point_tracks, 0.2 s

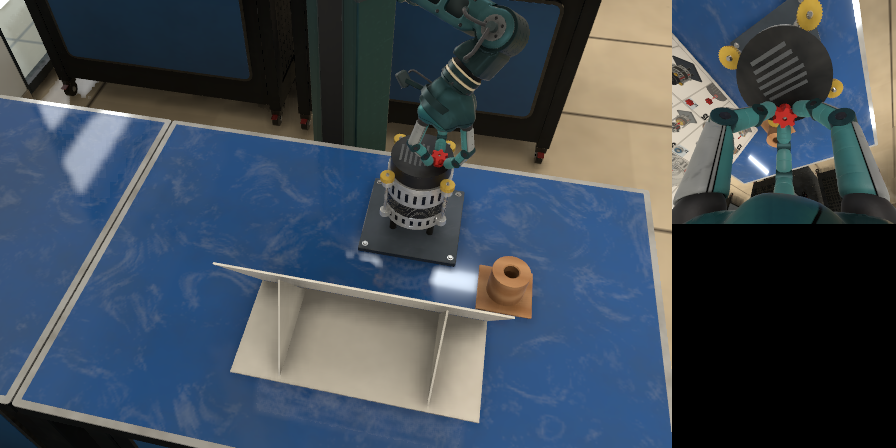R 180 -119 1081, 1 63 78, 95 -26 20, 24, tips 0 -19 152, 18 11 152, -17 10 152. Base. Camera 981, -1 -63 -78
0: (447.5, 100.7, 0.987)
1: (426.8, 157.4, 1.076)
2: (449.7, 151.6, 1.085)
3: (0.000, -0.019, 0.152)
4: (0.018, 0.011, 0.152)
5: (-0.017, 0.010, 0.152)
base: (0.000, 0.000, 0.000)

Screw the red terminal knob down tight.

0: (448.1, 100.5, 0.986)
1: (427.3, 157.4, 1.075)
2: (450.4, 151.5, 1.084)
3: (0.000, -0.020, 0.152)
4: (0.019, 0.011, 0.152)
5: (-0.018, 0.010, 0.152)
